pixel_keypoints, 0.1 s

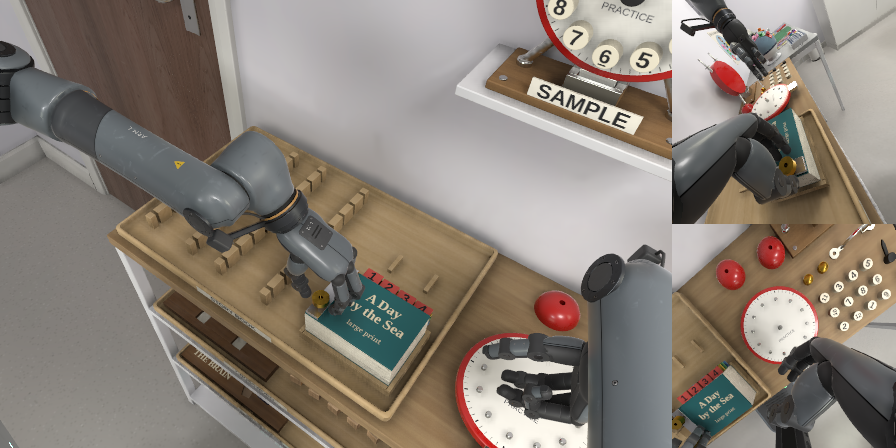R 197 168 603, -80 8 60, 46 73 51, 45, tips 17 16 123, 26 78 125, 6 78 124, -13 40 66. L -21 103 741, -3 66 75, -92 -32 24, 32, tips 17 -23 123, 26 -71 125, 6 -71 125, -13 -40 66. Base. Camera 727, 2 -66 -75

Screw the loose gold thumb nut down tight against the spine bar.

R782729499658686497676738501t500500500i500500500m500500500r500500500 L485529500465605491504606509t500500500i500501500m500501500r500500500 B500500500
